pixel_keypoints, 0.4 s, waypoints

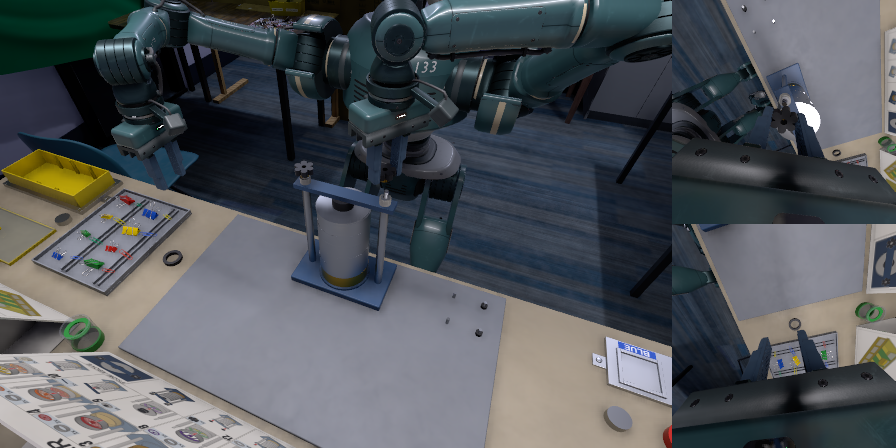R -308 -89 705, 2 72 69, -41 64 -65, 38. L 78 -84 603, 2 71 70, -86 37 -35, 31. Base. Camera 672, -2 -71 -70

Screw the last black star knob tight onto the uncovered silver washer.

R311339500 L557331508545436516556430498 B500500500
